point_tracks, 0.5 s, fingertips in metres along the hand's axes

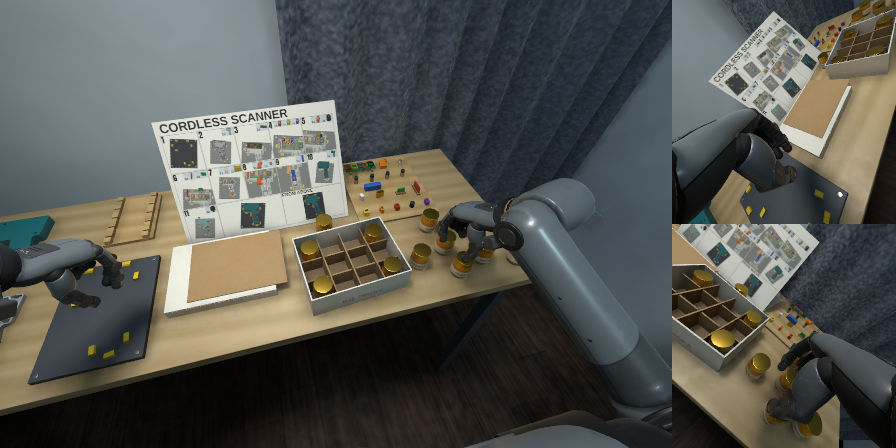R 252 44 634, -2 69 73, -39 -68 63, 27, tips 17 16 123, 26 76 125, 6 44 75, -13 40 66. L -390 110 504, 0 69 73, -29 69 -66, 20, tips 16 -29 123, 25 -65 125, 6 -65 125, -13 -40 67. Base. Camera 611, 0 -67 -74
0: (476.3, 201.7, 0.546)
1: (462.8, 252.3, 0.619)
2: (448.5, 236.0, 0.649)
3 thumb: (0.017, 0.016, 0.123)
4 index: (0.026, 0.076, 0.125)
5 middle: (0.006, 0.044, 0.075)
6 ring: (-0.013, 0.040, 0.066)
10: (52.0, 243.0, 0.417)
11: (90.7, 299.6, 0.491)
12: (110.0, 279.3, 0.518)
13 thumb: (0.016, -0.029, 0.123)
14 index: (0.025, -0.065, 0.125)
15 middle: (0.006, -0.065, 0.125)
16 ring: (-0.013, -0.040, 0.067)
base: (0.000, 0.000, 0.000)

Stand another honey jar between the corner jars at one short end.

0: (533.2, 197.6, 0.571)
1: (512.3, 246.8, 0.644)
2: (500.7, 230.3, 0.675)
5 middle: (0.006, 0.043, 0.074)
10: (52.0, 243.0, 0.417)
11: (90.7, 299.6, 0.491)
12: (109.9, 279.4, 0.517)
13 thumb: (0.016, -0.028, 0.123)
